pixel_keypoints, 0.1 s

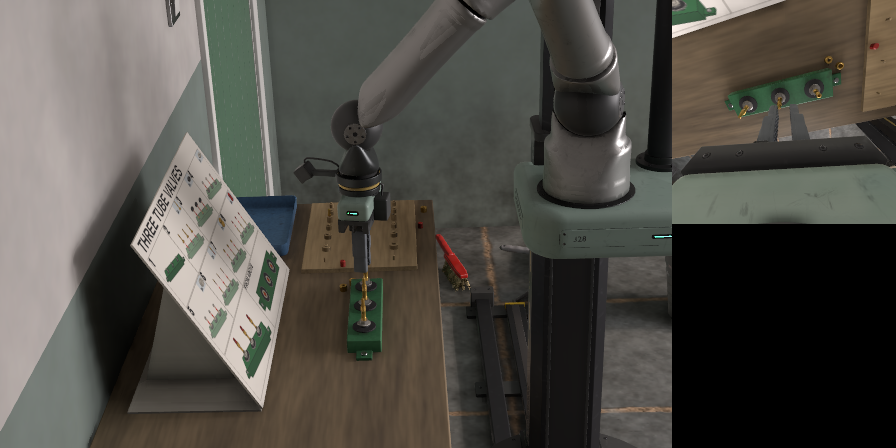R 41 57 1747, 5 91 42, 21 -42 88, 16. Base. Camera 893, -6 -90 -42

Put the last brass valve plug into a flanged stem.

R516428522518539521522524521 B500500500
